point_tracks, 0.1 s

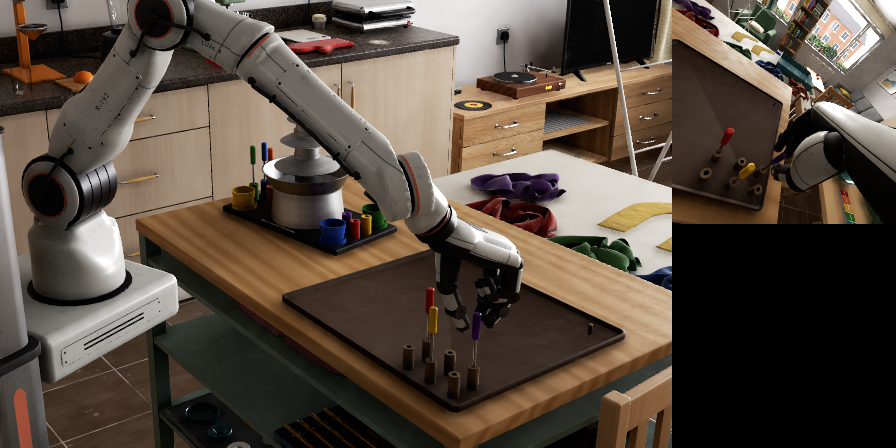R 216 143 1516, 6 91 41, 89 -24 39, 20, tips 21 46 177, 34 87 178, 9 87 178, -14 57 94, -30 56 84. Base. Camera 1703, 0 -93 -37
0: (473.0, 245.4, 1.466)
1: (462.7, 318.3, 1.508)
2: (484.0, 311.2, 1.523)
3: (0.021, 0.046, 0.177)
4: (0.034, 0.087, 0.178)
5: (0.009, 0.087, 0.178)
6: (-0.014, 0.057, 0.094)
7: (-0.030, 0.056, 0.084)
base: (0.000, 0.000, 0.000)

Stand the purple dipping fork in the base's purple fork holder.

0: (473.1, 244.9, 1.466)
1: (464.5, 317.3, 1.509)
2: (482.3, 311.4, 1.522)
3: (0.021, 0.050, 0.177)
4: (0.034, 0.082, 0.178)
5: (0.009, 0.083, 0.178)
